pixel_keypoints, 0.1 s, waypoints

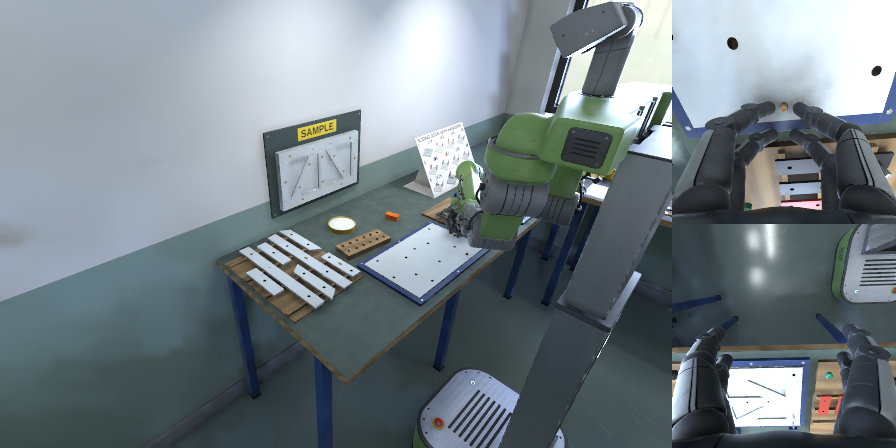R 914 -86 1472, 0 86 51, -73 35 -59, 126, tips 18 -74 147, 18 74 147, -18 74 147, -18 -74 147. L 487 30 1472, 0 86 51, -59 -41 69, 18, tips 18 17 146, 18 -18 146, -18 -14 147, -18 15 147. Base. Camera 809, 0 -86 -51

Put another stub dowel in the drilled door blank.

R735425499732458500719475500i500500500 L625470500615506503625514497t500501500i500500501m500497500r500503500 B500500500
